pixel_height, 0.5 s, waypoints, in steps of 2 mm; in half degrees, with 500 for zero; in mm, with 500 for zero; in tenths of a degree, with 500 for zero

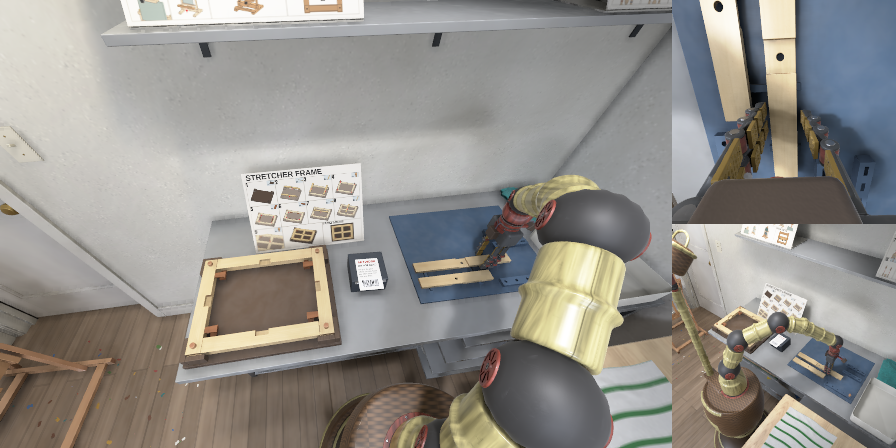R 529 772 522, 0 100 -1, -13 1 99, 46. Base. Camera 1613, 0 75 66, 100 0 0

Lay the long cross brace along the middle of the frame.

R483257419500500500460 B500500500
